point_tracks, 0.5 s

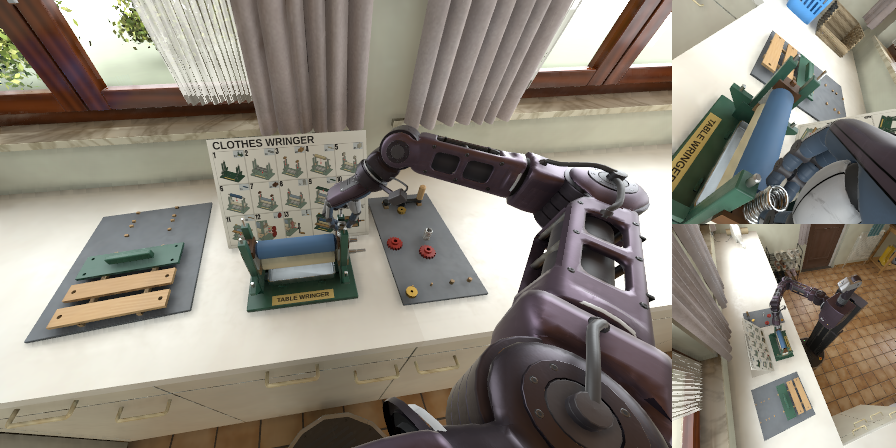R 13 0 529, 0 70 72, -100 -3 3, 14, tips 12 25 104, 20 53 105, 5 51 105, -9 36 47, -18 36 43. Base. Head -28 46. Camera 564, 0 -69 -72
0: (341.8, 177.0, 0.443)
1: (348.8, 223.1, 0.528)
2: (333.2, 222.7, 0.529)
3: (0.012, 0.025, 0.104)
4: (0.020, 0.053, 0.105)
5: (0.005, 0.051, 0.105)
6: (-0.009, 0.036, 0.047)
7: (-0.018, 0.036, 0.043)
base: (0.000, 0.000, 0.000)
head: (-0.487, 0.803)

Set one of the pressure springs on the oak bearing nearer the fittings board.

0: (341.8, 176.9, 0.443)
1: (352.5, 223.1, 0.528)
2: (329.5, 222.5, 0.529)
3: (0.012, 0.019, 0.104)
4: (0.020, 0.061, 0.105)
5: (0.005, 0.061, 0.105)
6: (-0.009, 0.035, 0.050)
7: (-0.018, 0.034, 0.045)
